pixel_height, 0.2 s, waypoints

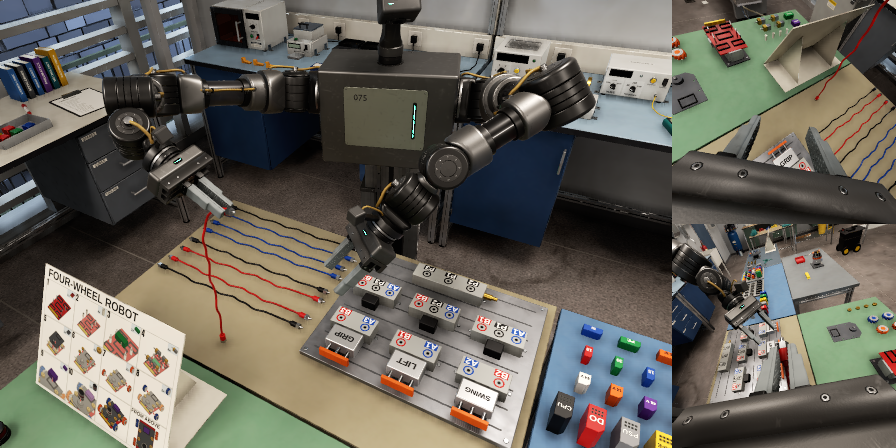R -223 474 653, 76 50 -42, -49 0 -87, 12. L -26 626 627, -68 71 -19, -27 0 96, 63. Base. Camera 940, -3 62 78, 100 4 0

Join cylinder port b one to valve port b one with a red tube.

R237201492503503504488 L330279299501499500500 B500500500
